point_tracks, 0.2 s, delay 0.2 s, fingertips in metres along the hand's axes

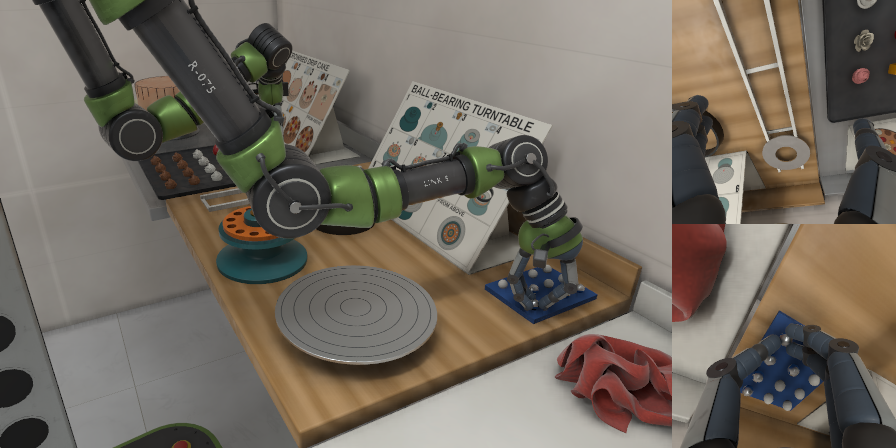R 327 123 854, 0 89 45, -91 -19 38, 5, tips 0 -12 145, 12 10 146, -12 9 146. L -155 -214 1297, 0 90 44, -17 -44 88, 126, tips 0 86 139, 12 -85 140, -12 -85 140. Base. Camera 522, 0 -89 -45
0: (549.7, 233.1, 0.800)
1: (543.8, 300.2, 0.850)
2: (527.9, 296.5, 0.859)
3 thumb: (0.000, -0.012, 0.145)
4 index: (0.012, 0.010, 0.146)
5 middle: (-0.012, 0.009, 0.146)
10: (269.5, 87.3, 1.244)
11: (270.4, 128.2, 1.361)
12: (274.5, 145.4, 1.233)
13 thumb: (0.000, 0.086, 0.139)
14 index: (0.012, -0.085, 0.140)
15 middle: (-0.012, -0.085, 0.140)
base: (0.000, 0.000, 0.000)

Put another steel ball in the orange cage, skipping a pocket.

0: (519.1, 207.0, 0.805)
1: (513.7, 274.6, 0.856)
2: (501.0, 272.4, 0.863)
3 thumb: (0.000, -0.005, 0.142)
4 index: (0.012, 0.004, 0.144)
5 middle: (-0.012, 0.005, 0.144)
10: (269.3, 87.2, 1.244)
11: (270.2, 128.1, 1.361)
12: (274.3, 145.4, 1.232)
15 middle: (-0.012, -0.085, 0.141)
